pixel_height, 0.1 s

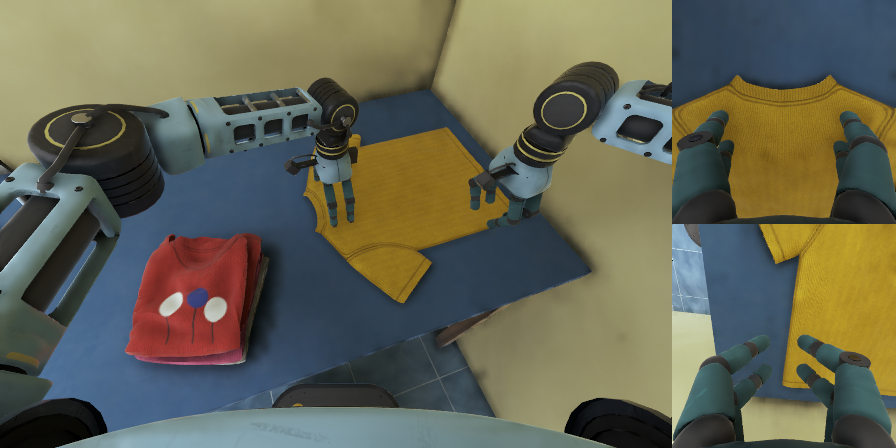R 287 427 317, 0 100 -1, -42 0 91, 28, tips 19 -22 131, 19 22 131, -19 22 131, -19 -22 131. L -7 498 408, 0 100 0, -30 0 95, 112, tips 19 66 131, 19 -66 131, -19 -66 131, -19 66 131. Base. Head 0 56. Camera 536, 0 83 56, 100 0 0

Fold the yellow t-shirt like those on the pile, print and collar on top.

R493208105500507500499t500500500i500500500m500500500r500500500 L333196033500500500500t500500500i500500500m500500500r500499500 B500500500
